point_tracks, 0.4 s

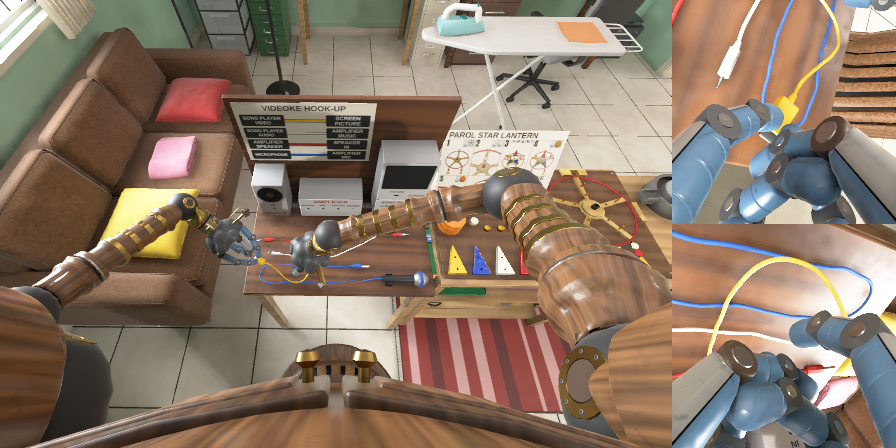R -125 129 992, -39 35 85, -82 -56 -15, 0, tips 0 21 147, 20 0 178, 0 -24 106, -20 0 179. L -279 115 1006, 60 59 55, 71 -8 -70, 0, tips 0 -21 147, 11 -3 180, 0 24 107, -11 -4 180. Base. Head 0 60. Camera 1008, 0 -49 -87
0: (309.5, 251.5, 0.890)
1: (300.8, 262.3, 0.993)
2: (295.9, 259.1, 0.990)
3: (0.000, 0.021, 0.147)
4: (0.020, 0.000, 0.178)
5: (0.000, -0.024, 0.106)
6: (-0.020, 0.000, 0.179)
10: (226.5, 236.7, 0.940)
11: (255.9, 256.1, 0.999)
12: (252.9, 256.1, 1.013)
13: (0.000, -0.021, 0.147)
14: (0.011, -0.003, 0.180)
15: (0.000, 0.024, 0.107)
16: (-0.011, -0.004, 0.180)
base: (0.000, 0.000, 0.000)
head: (0.000, 1.050)

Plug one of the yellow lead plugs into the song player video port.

0: (309.5, 251.7, 0.889)
1: (300.7, 262.5, 0.993)
2: (295.8, 259.3, 0.990)
3: (0.000, 0.028, 0.136)
5: (0.000, -0.026, 0.113)
10: (254.9, 229.0, 0.953)
11: (281.4, 249.9, 1.009)
12: (278.2, 249.8, 1.024)
13: (0.000, -0.029, 0.137)
14: (-0.006, -0.002, 0.169)
15: (0.000, 0.025, 0.113)
16: (0.007, -0.003, 0.169)
head: (0.003, 1.050)
